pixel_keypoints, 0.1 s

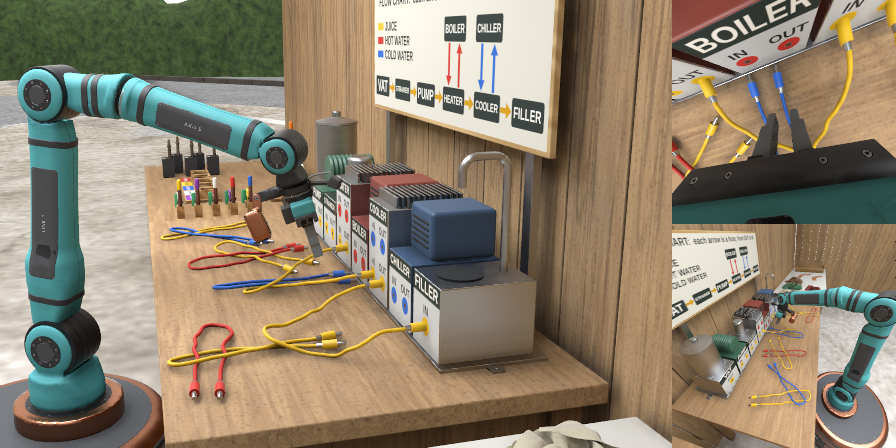R -42 55 1652, 30 92 26, 12 24 -96, 18. Base. Camera 536, -1 -97 -24

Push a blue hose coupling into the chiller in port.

R468473505485544505487552505 B500500500
